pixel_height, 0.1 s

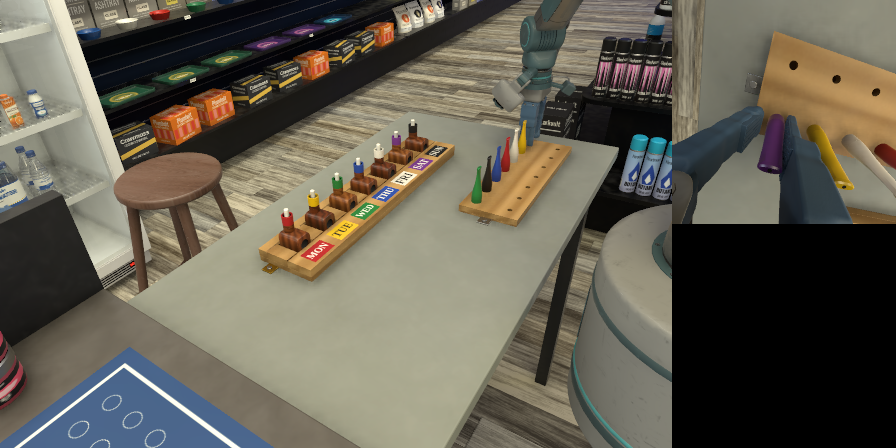R 424 527 1120, -1 100 -1, -60 -1 -80, 27. Base. Camera 559, -4 55 84, 100 8 0

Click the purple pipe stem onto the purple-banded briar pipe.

R526139031500500500473 B500500500
